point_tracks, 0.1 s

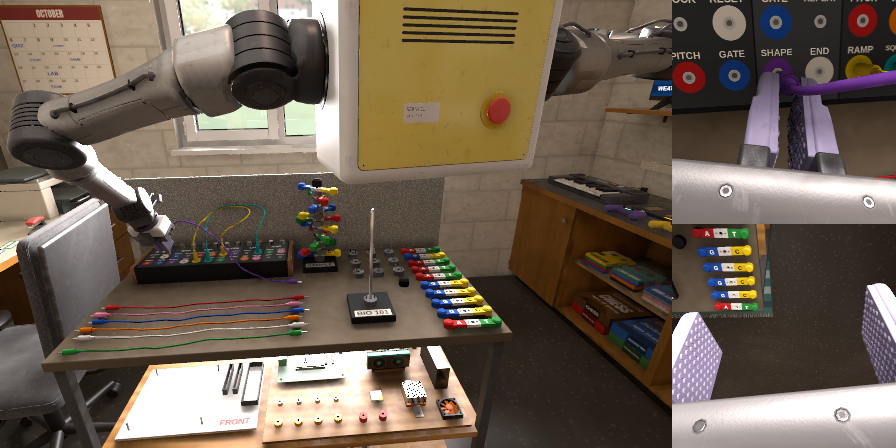R 447 -319 975, 1 93 36, 97 -10 23, 94. L -498 61 1007, 10 64 76, 99 -1 -12, 10. Camera 528, -1 -93 -36
0: (500.3, 62.9, 0.932)
1: (476.0, 110.4, 0.962)
2: (510.9, 109.2, 0.988)
10: (142.0, 217.2, 0.916)
11: (168.6, 244.0, 1.005)
12: (158.8, 244.0, 1.009)

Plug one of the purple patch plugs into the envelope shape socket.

10: (143.5, 223.2, 0.921)
11: (168.2, 249.4, 1.012)
12: (161.4, 249.3, 1.014)
